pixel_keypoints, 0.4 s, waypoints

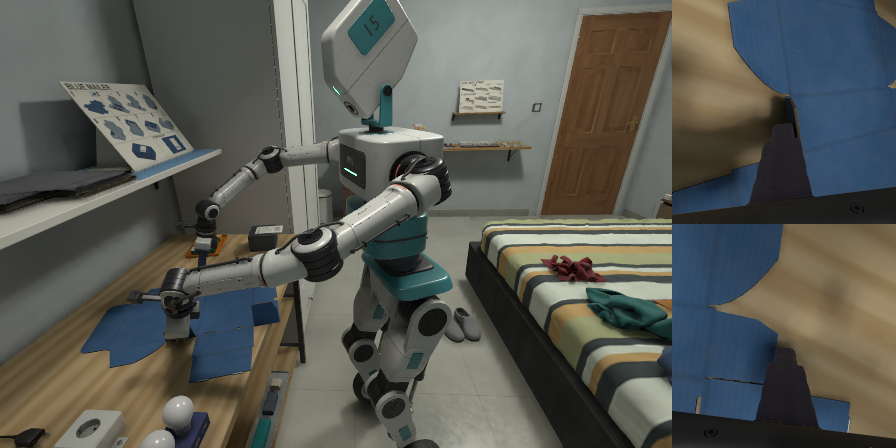R -495 191 1184, -22 92 31, -23 -36 90, 0. L -412 288 848, -34 62 71, -22 -78 58, 0. Base. Camera 616, -3 -93 -37

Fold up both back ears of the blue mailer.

R368533500364580494365574502 L350608588349643564348656555 B500500500
